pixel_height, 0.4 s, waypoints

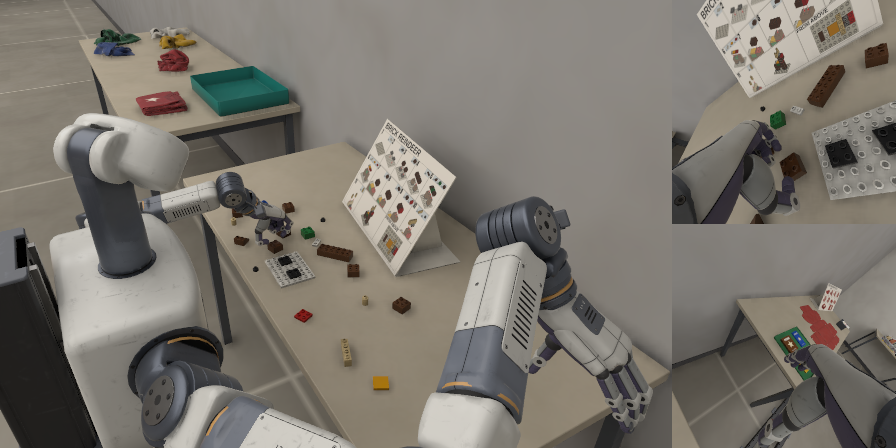R 291 524 455, 0 100 0, 80 0 -60, 96, tips 15 -12 123, 21 106 124, 4 106 125, -13 107 122, -28 104 102. L -189 827 1247, 0 100 0, -76 0 -65, 25, tips 16 -19 106, 16 -75 107, 7 -44 74, -10 -40 66, -21 -39 59. Base. Camera 853, -1 53 85, 100 2 0

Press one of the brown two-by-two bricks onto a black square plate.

R579385329 L274244016500499500494t501496500i501507500m500500500r500500500l500500500
